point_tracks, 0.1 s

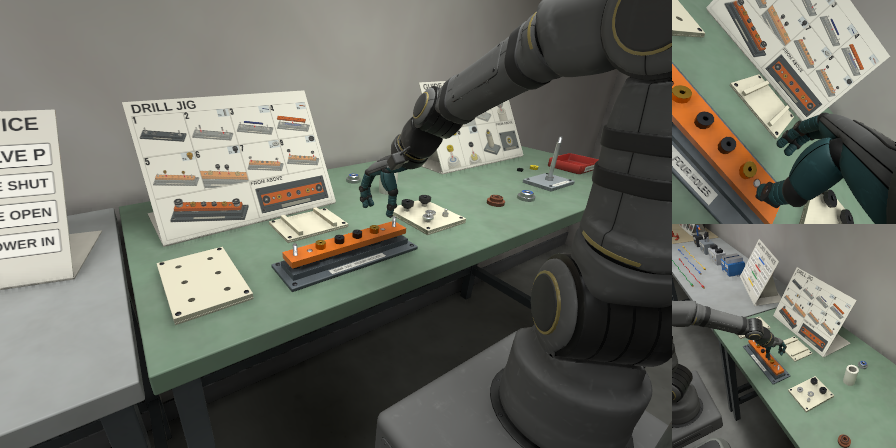R 82 -34 701, 0 90 44, -60 -36 72, 46, tips 12 10 105, 20 69 106, 5 69 105. Base. Camera 369, 0 -90 -44
0: (381.4, 143.8, 0.648)
1: (389.8, 211.3, 0.677)
2: (366.4, 200.2, 0.725)
3: (0.012, 0.010, 0.105)
4: (0.020, 0.069, 0.106)
5: (0.005, 0.069, 0.105)
base: (0.000, 0.000, 0.000)

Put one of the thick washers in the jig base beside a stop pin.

0: (408.1, 138.6, 0.688)
1: (416.4, 202.3, 0.718)
2: (389.8, 193.0, 0.763)
3: (0.013, 0.009, 0.104)
4: (0.020, 0.070, 0.106)
